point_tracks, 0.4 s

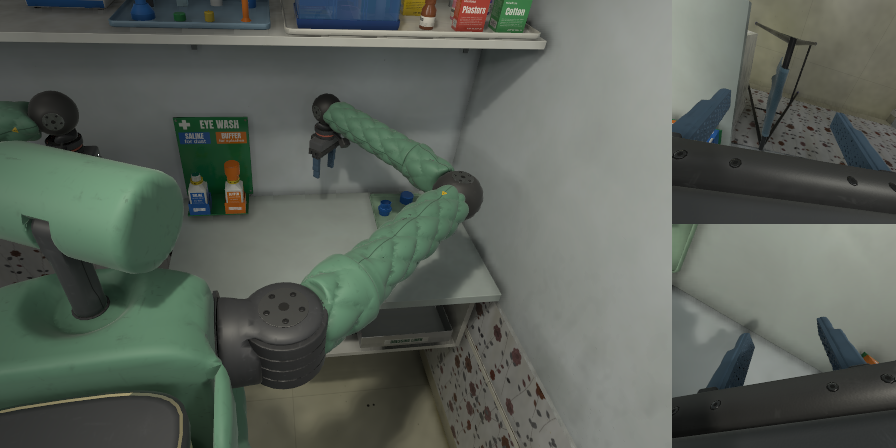R -40 -179 1443, -6 77 63, -55 50 -67, 70. L -584 -63 1032, -6 78 63, -98 8 -19, 110. Camera 957, 6 -77 -63
0: (324.5, 134.7, 1.367)
1: (330.4, 162.3, 1.473)
2: (314.7, 173.8, 1.413)
10: (67.0, 150.3, 0.957)
11: (52.9, 197.6, 1.020)
12: (113.6, 193.8, 1.045)

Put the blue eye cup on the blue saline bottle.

0: (354.3, 144.1, 1.396)
1: (355.6, 169.7, 1.505)
2: (346.3, 183.0, 1.439)
10: (67.2, 150.3, 0.957)
11: (53.1, 197.5, 1.020)
12: (113.7, 193.8, 1.045)
